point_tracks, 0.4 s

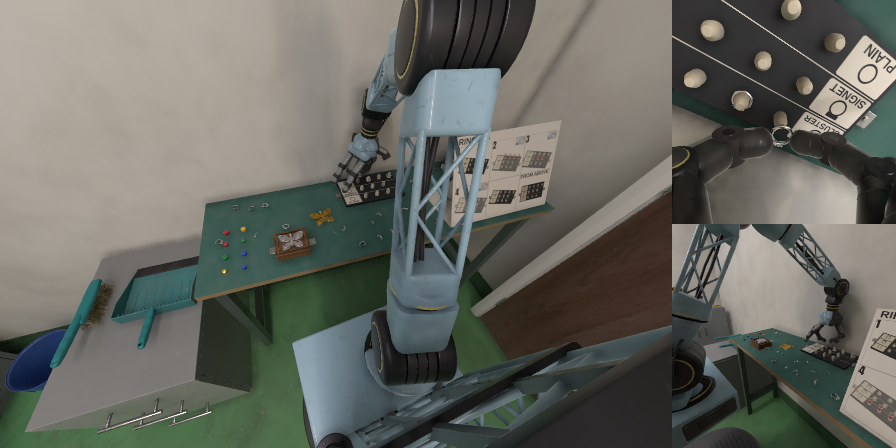R 93 -201 913, -12 62 77, -71 49 -50, 15, tips 0 -22 157, 30 111 167, 0 16 160, -30 111 167. Camera 624, 0 -64 -77
0: (364.2, 147.9, 0.821)
1: (360.5, 172.2, 0.922)
2: (354.9, 175.4, 0.905)
3: (0.000, -0.022, 0.157)
4: (0.030, 0.111, 0.167)
5: (0.000, 0.016, 0.160)
6: (-0.030, 0.111, 0.167)

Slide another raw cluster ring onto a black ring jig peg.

0: (363.2, 152.9, 0.838)
1: (359.5, 176.3, 0.940)
2: (354.4, 179.3, 0.923)
3: (0.000, -0.021, 0.157)
4: (0.030, 0.117, 0.163)
5: (0.000, 0.014, 0.160)
6: (-0.030, 0.118, 0.163)
